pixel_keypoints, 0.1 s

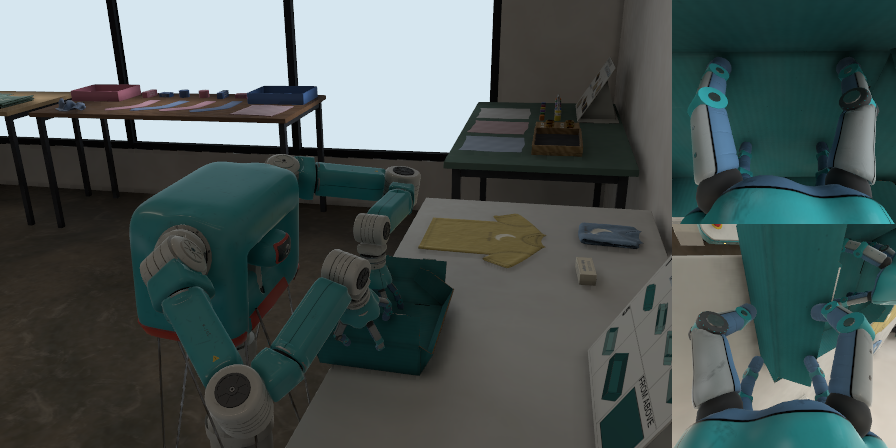R 61 212 1368, 20 59 78, 84 -51 17, 79, tips 0 -46 123, 45 0 123, 0 46 123, -47 0 123. L 91 211 1603, 4 93 36, -46 -30 84, 126, tips 0 73 123, 73 0 123, 0 -73 123, -73 0 123. Base. Camera 781, -4 -93 -35

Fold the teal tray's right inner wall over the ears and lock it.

R522605513512672509550637510t500500500i503500500m500500500r499500500 L537569503523620501552656506t500495502i494500503m500506502r507500503 B500500500
